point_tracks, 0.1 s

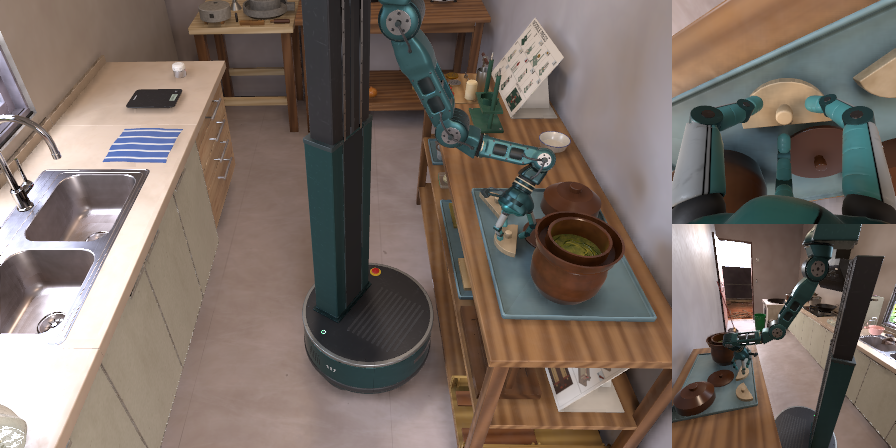R 526 22 1591, 3 76 65, 81 -40 42, 58, tips 0 -37 153, 32 19 153, -32 19 153. Base. Camera 1127, -3 -75 -66
0: (515.9, 199.1, 1.513)
1: (499.5, 235.4, 1.575)
2: (516.8, 225.1, 1.608)
3: (0.000, -0.037, 0.153)
4: (0.032, 0.019, 0.153)
5: (-0.032, 0.019, 0.153)
base: (0.000, 0.000, 0.000)

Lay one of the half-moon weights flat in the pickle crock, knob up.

0: (516.1, 199.8, 1.514)
1: (501.6, 234.4, 1.581)
2: (514.0, 227.1, 1.604)
3: (0.000, -0.024, 0.153)
4: (0.021, 0.013, 0.153)
5: (-0.021, 0.013, 0.153)
